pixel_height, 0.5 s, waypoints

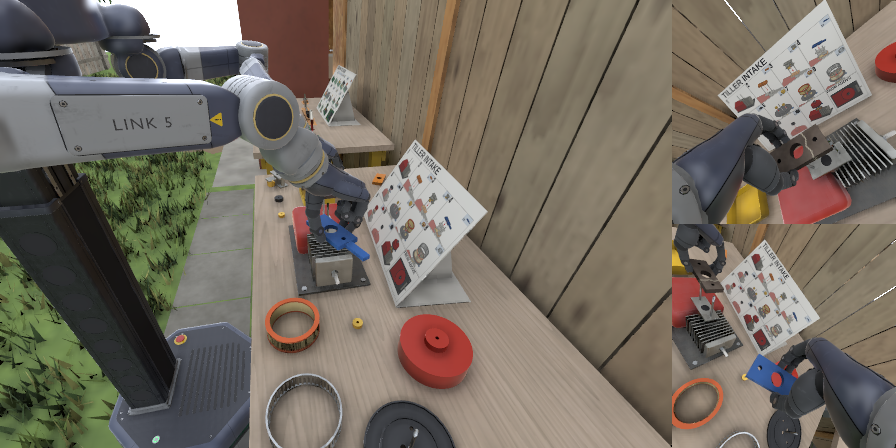R 0 286 406, 0 100 0, 80 0 60, 35, tips 15 22 124, 23 71 126, 6 72 125, -10 43 56, -22 42 51. L -30 360 741, 0 100 0, -98 0 -21, 39, tips 15 -20 124, 24 -74 125, 6 -74 125, -10 -43 56, -22 -42 51. Base. Camera 606, 1 56 83, 100 -1 0

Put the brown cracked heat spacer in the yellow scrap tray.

R333228321500500500485t502521495i499488497m500491497r500500500l500500500 L318165244500500500485t501480495i499511498m500511497r500501500l501500500 B500500500
